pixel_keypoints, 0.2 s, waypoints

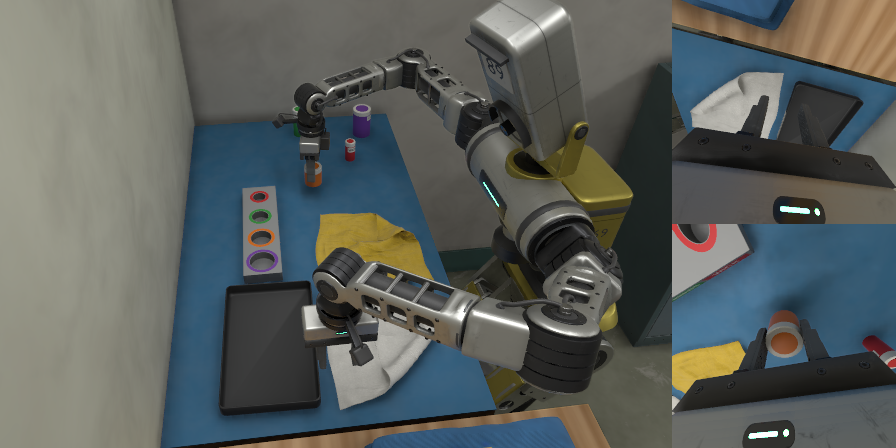R -61 -136 1484, -1 75 66, 7 -66 75, 44. L 5 220 939, -1 71 70, -99 9 -10, 42. Base. Camera 1724, 0 -75 -66

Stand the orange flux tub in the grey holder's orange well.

R467353472468424475471405472 L503632500 B500500500
